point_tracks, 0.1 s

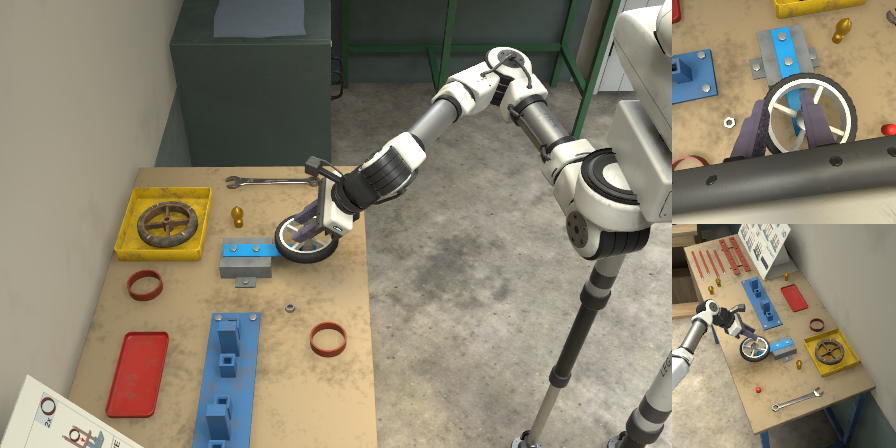R -64 6 1263, -66 41 63, 5 -81 58, 32. Base. Camera 1013, 0 -72 -69
0: (343.4, 198.0, 1.187)
1: (298.9, 237.9, 1.248)
2: (301.1, 214.9, 1.278)
base: (0.000, 0.000, 0.000)

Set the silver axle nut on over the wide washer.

0: (335.2, 203.5, 1.176)
1: (297.8, 247.9, 1.241)
2: (296.2, 223.6, 1.269)
